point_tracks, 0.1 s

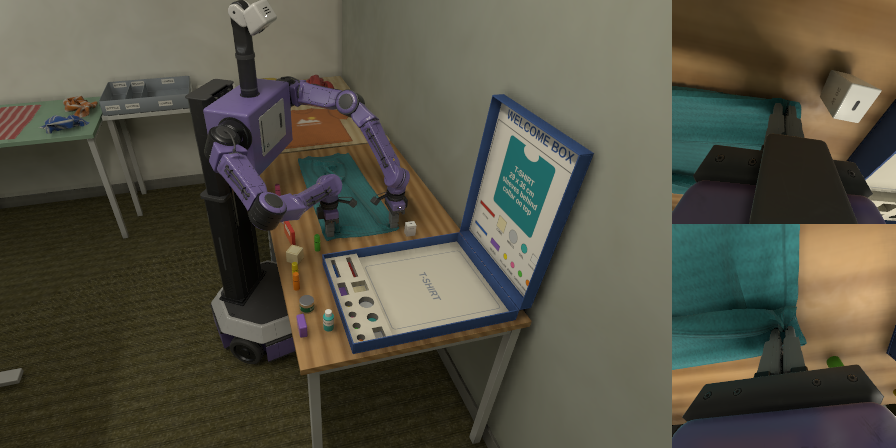R -24 32 1702, 1 80 60, 24 58 -78, 8. L 223 -1 1747, 1 80 59, 24 58 -78, 6. Base. Camera 1056, 0 -80 -59
0: (328.4, 205.4, 1.631)
1: (328.0, 229.3, 1.713)
2: (329.6, 233.6, 1.692)
10: (394.3, 197.1, 1.676)
11: (393.3, 224.8, 1.737)
12: (391.1, 220.9, 1.757)
base: (0.000, 0.000, 0.000)

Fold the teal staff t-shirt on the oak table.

0: (328.3, 205.4, 1.634)
1: (327.9, 229.4, 1.716)
2: (329.5, 233.5, 1.695)
10: (394.5, 197.2, 1.679)
11: (393.1, 224.7, 1.741)
12: (391.0, 221.0, 1.760)
